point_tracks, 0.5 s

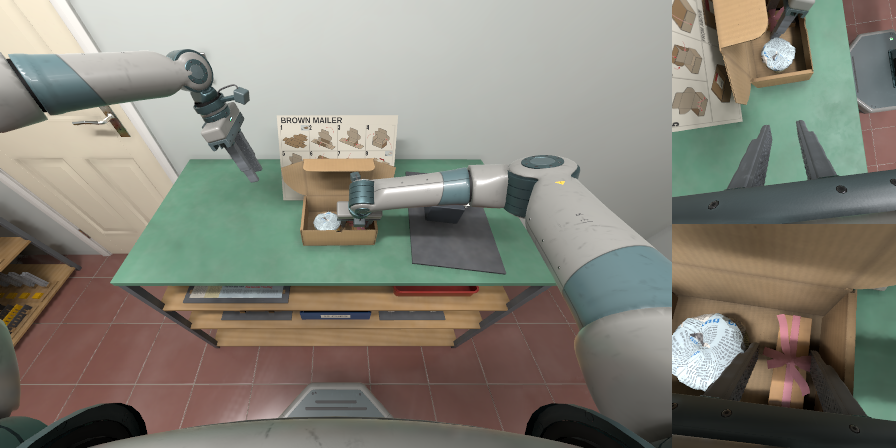R 67 -2 843, 0 25 97, 100 -1 1, 70. L -226 -144 673, 26 62 74, 0 77 -64, 36. Base. Head 0 50. Camera 666, 0 -64 -77
0: (357.2, 212.3, 0.727)
1: (341.1, 222.5, 0.843)
2: (367.0, 222.3, 0.843)
10: (228.7, 132.7, 0.584)
11: (251.7, 177.8, 0.655)
12: (256.0, 165.1, 0.691)
base: (0.000, 0.000, 0.000)
head: (0.001, 0.872)

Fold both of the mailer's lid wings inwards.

0: (358.8, 203.9, 0.687)
1: (342.1, 215.9, 0.803)
2: (368.3, 215.7, 0.804)
10: (228.8, 132.6, 0.584)
11: (251.8, 177.7, 0.655)
12: (256.0, 165.1, 0.691)
